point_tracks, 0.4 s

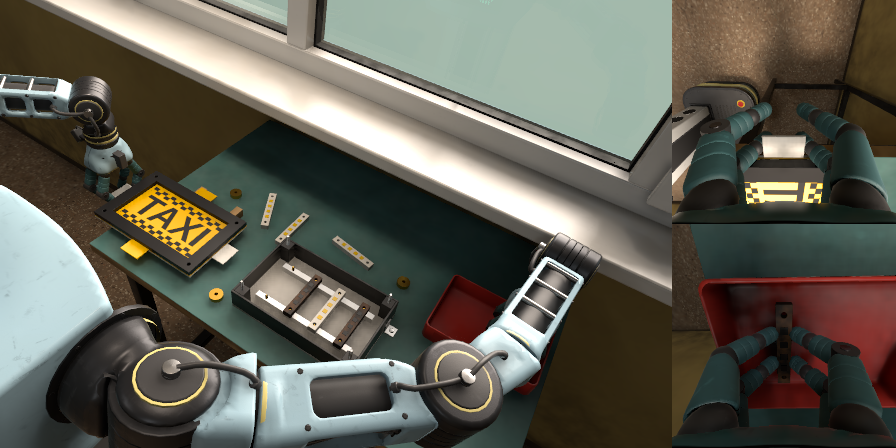R 307 209 830, -10 70 71, -83 -45 32, 10, tips 19 -13 130, 19 13 130, -19 13 130, -19 -13 130. L -461 -67 1003, -10 69 71, 53 -57 63, 25, tips 19 20 131, 19 -20 131, -19 -21 131, -19 20 131. Base. Camera 731, 10 -69 -72
0: (537.8, 302.4, 0.745)
1: (518.2, 346.4, 0.825)
2: (501.9, 337.3, 0.835)
3: (0.019, -0.013, 0.130)
4: (0.019, 0.013, 0.130)
5: (-0.019, 0.013, 0.130)
6: (-0.019, -0.013, 0.130)
10: (103.8, 145.4, 0.918)
11: (126.4, 185.8, 1.017)
12: (109.1, 196.9, 0.989)
13: (0.019, 0.020, 0.131)
14: (0.019, -0.020, 0.131)
15: (-0.019, -0.021, 0.131)
16: (-0.019, 0.020, 0.131)
base: (0.000, 0.000, 0.000)

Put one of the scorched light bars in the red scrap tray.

0: (536.7, 303.6, 0.748)
1: (514.7, 345.6, 0.830)
2: (503.9, 339.6, 0.836)
3: (0.019, -0.012, 0.130)
4: (0.019, 0.014, 0.130)
5: (-0.019, 0.012, 0.130)
6: (-0.019, -0.014, 0.130)
10: (103.7, 145.2, 0.917)
11: (126.4, 185.6, 1.017)
12: (108.9, 196.8, 0.989)
13: (0.019, 0.021, 0.131)
14: (0.019, -0.021, 0.131)
15: (-0.019, -0.015, 0.130)
16: (-0.019, 0.015, 0.130)
